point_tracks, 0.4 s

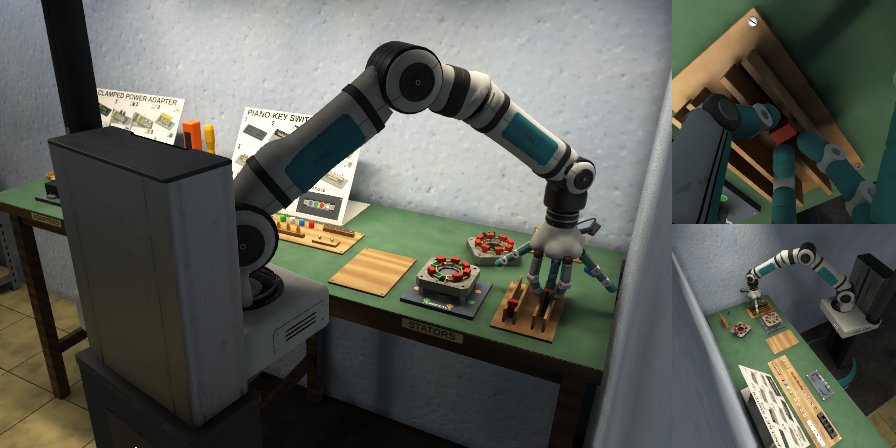R 440 134 1173, 0 91 40, -47 35 -81, 22, tips 0 -19 147, 113 -37 129, 11 15 146, -11 15 146, -113 -37 129. Base. Camera 644, 0 -92 -40
0: (557.5, 235.1, 1.125)
1: (549.9, 283.4, 1.190)
2: (546.4, 292.4, 1.156)
3: (0.000, -0.019, 0.147)
4: (0.113, -0.037, 0.129)
5: (0.011, 0.015, 0.146)
6: (-0.011, 0.015, 0.146)
7: (-0.113, -0.037, 0.129)
base: (0.000, 0.000, 0.000)

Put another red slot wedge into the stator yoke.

0: (557.4, 235.7, 1.124)
1: (549.4, 284.8, 1.186)
2: (546.7, 291.9, 1.160)
3: (0.000, -0.014, 0.147)
5: (0.009, 0.012, 0.147)
6: (-0.009, 0.012, 0.147)
